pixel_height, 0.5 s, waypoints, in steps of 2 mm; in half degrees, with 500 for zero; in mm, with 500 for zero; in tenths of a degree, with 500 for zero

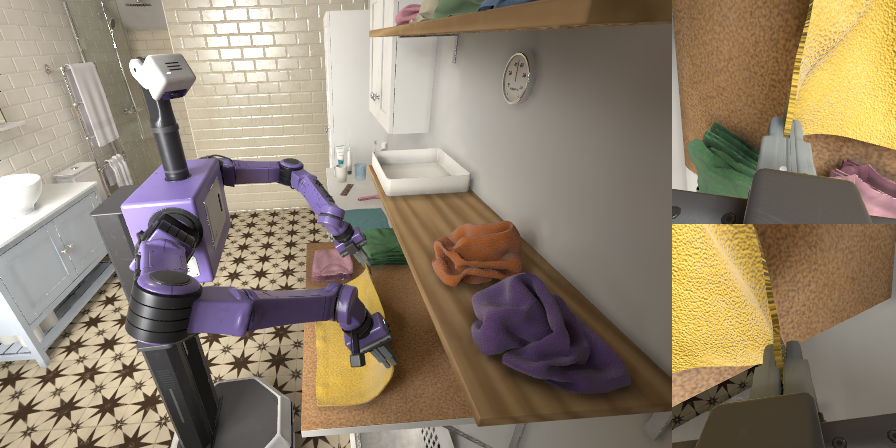R 101 660 559, 52 85 3, 85 -52 5, 6. L 78 660 957, 52 85 4, -85 52 -5, 3. Base. Camera 1647, -2 47 88, 100 3 0

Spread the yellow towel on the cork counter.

R411364479501500491499 L382267480500500491498
